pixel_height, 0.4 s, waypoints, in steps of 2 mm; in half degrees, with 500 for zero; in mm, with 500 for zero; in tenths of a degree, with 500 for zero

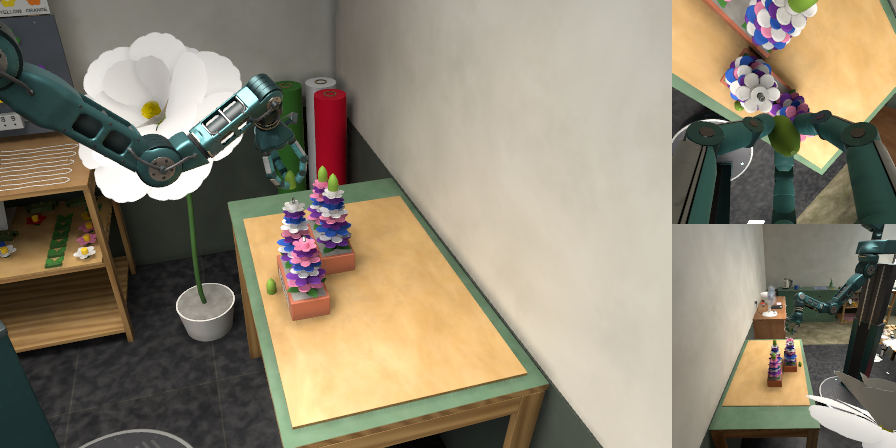R -118 649 1186, 31 95 -7, 44 -20 -87, 21, tips 0 -18 152, 16 9 151, -17 10 151. Base. Camera 1731, -1 55 84, 100 1 0

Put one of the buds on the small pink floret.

R301214517500475501485t500512495i488492494m513489493 B500500500
